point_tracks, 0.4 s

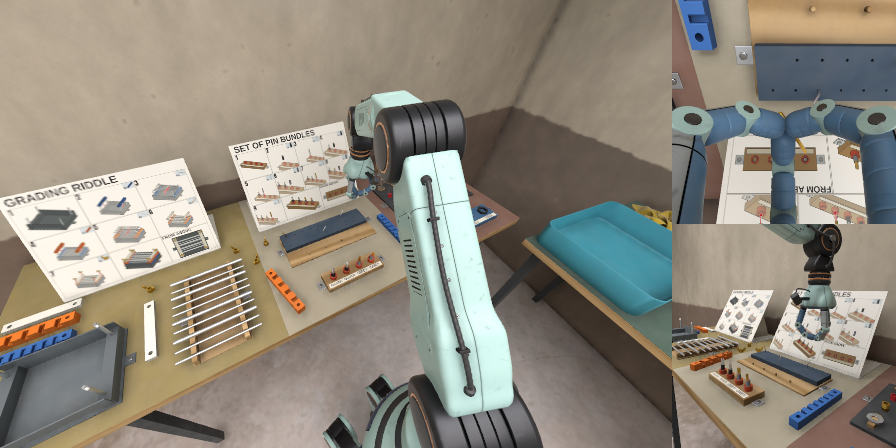R 69 -97 822, -1 70 71, -100 -3 2, 1, tips 0 -8 132, 8 5 132, -7 4 132. Base. Camera 638, 0 -71 -71
0: (358.1, 163.3, 0.737)
1: (358.5, 194.5, 0.822)
2: (352.3, 194.3, 0.822)
3: (0.000, -0.008, 0.132)
4: (0.008, 0.005, 0.132)
5: (-0.007, 0.004, 0.132)
base: (0.000, 0.000, 0.000)

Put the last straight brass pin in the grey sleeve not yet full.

0: (360.4, 166.4, 0.720)
1: (360.0, 198.6, 0.803)
2: (354.2, 197.2, 0.807)
3: (0.000, -0.005, 0.130)
4: (0.003, 0.002, 0.129)
5: (-0.003, 0.002, 0.129)
